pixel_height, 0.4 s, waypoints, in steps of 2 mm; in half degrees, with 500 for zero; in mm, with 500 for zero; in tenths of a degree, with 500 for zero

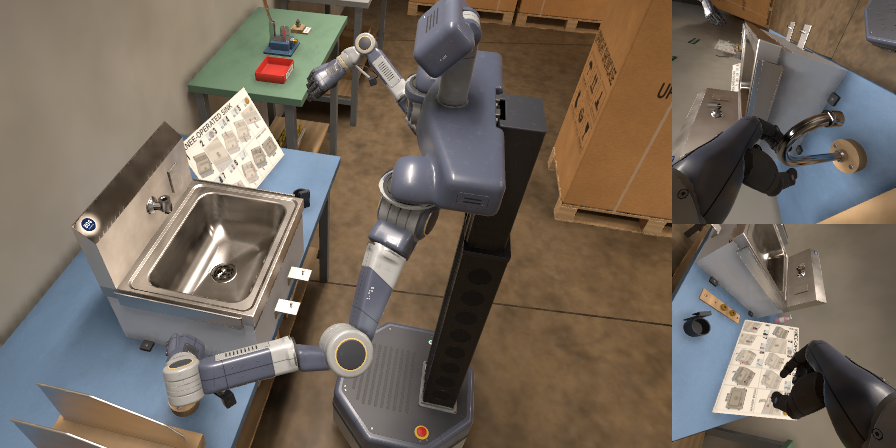R -57 855 1510, -48 82 31, -65 -10 -75, 12, tips 15 28 124, 15 67 126, 7 43 74, -10 40 66, -22 39 60. L -336 1011 591, -56 82 13, -22 0 -97, 25, tips 15 -26 124, 24 -66 125, 6 -67 125, -10 -40 66, -22 -39 59. Base. Camera 1927, 1 69 72, 100 -2 0

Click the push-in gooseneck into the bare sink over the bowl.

R314096536t500500500i500499500m500500500r500500499l500500500 L177366458500500500490t500496500i500506500m500506500r500500500l500500500 B500500500
